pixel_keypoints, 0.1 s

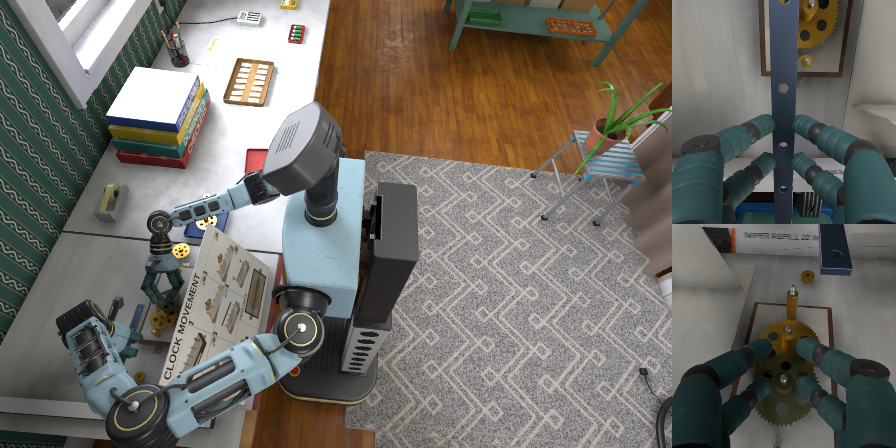R -505 214 1104, -2 99 15, -100 -1 -7, 18, tips 18 -17 131, 19 17 131, -19 18 131, -19 -19 131. L -538 314 963, -7 52 85, 99 10 2, 12, tips 18 14 131, 19 -14 130, -19 -14 130, -19 14 131. Base. Camera 1166, 7 -53 -85

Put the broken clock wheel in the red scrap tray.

R326550500333609500322609500t500505500i500495500m500496500r500504500 L269663499294682499286681499t500485494i501525486m501525486r502476487 B500500500
